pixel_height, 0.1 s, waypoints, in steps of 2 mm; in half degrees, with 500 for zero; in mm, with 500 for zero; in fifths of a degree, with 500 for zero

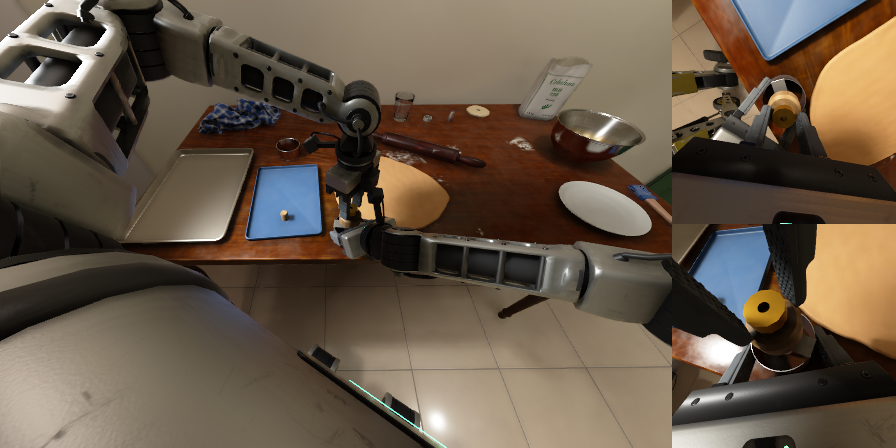R 35 437 328, -33 66 68, 90 0 43, 77. L 33 361 332, 0 100 0, 60 0 80, 37. Head 30 52. Camera 1224, 0 78 62, 100 0 0

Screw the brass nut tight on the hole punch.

R350229394500500500490 L350207431500449500500 E499500
